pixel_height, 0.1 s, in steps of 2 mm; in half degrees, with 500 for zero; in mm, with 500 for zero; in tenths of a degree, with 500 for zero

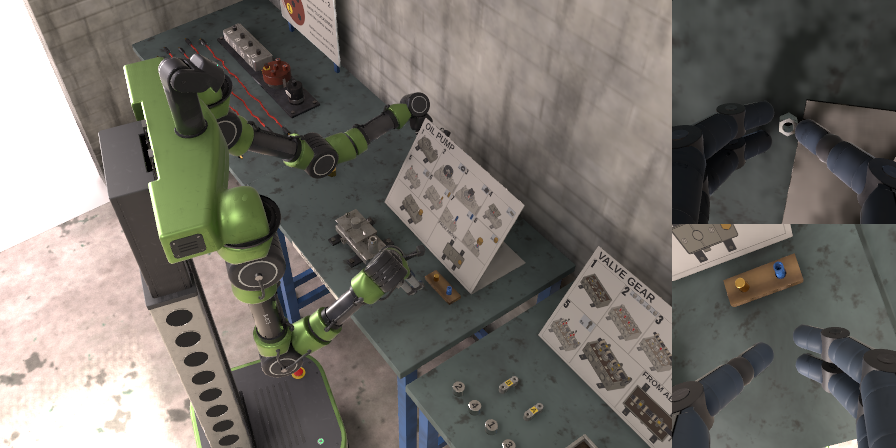R 81 1529 1156, 42 88 22, 33 8 -94, 14, tips 0 -16 146, 12 15 147, -12 15 147. L 163 1646 1661, 0 100 0, 55 0 -83, 15, tips 0 17 144, 12 -16 146, -12 -15 146. Base. Camera 2517, -6 75 66, 100 8 0

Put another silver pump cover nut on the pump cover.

R412279494500500500501t500500500i500500500m500500500 L425171434500499500501t500501500i500499500m500499500 B500500500
